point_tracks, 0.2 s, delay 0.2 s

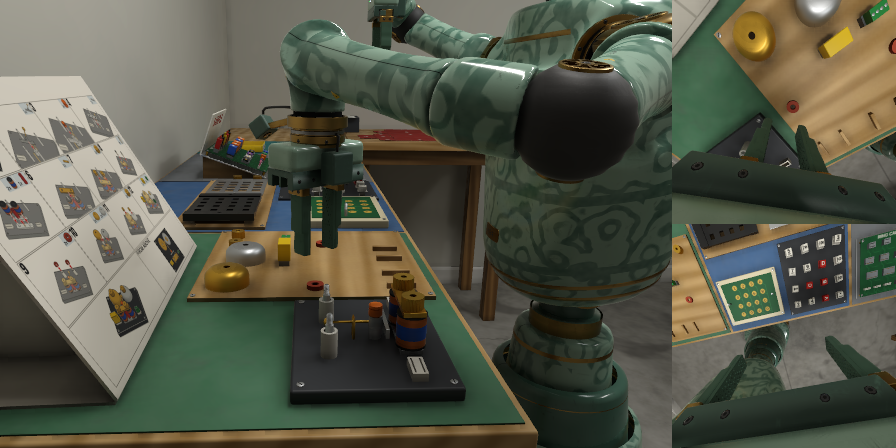R 92 -341 1093, -1 96 27, -6 -27 96, 110. L -24 21 653, -2 96 27, 73 -17 66, 34. Base. Camera 266, 1 -96 -27
0: (381.8, -6.7, 1.061)
1: (384.3, 55.4, 1.031)
2: (375.5, 57.4, 1.156)
10: (316.4, 141.6, 0.621)
11: (331.6, 236.0, 0.671)
12: (298.4, 244.4, 0.635)
base: (0.000, 0.000, 0.000)

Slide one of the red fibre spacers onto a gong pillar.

0: (381.9, -6.8, 1.061)
1: (384.4, 55.3, 1.031)
2: (375.6, 57.3, 1.156)
10: (314.8, 149.9, 0.641)
11: (329.8, 240.8, 0.691)
12: (297.6, 249.2, 0.656)
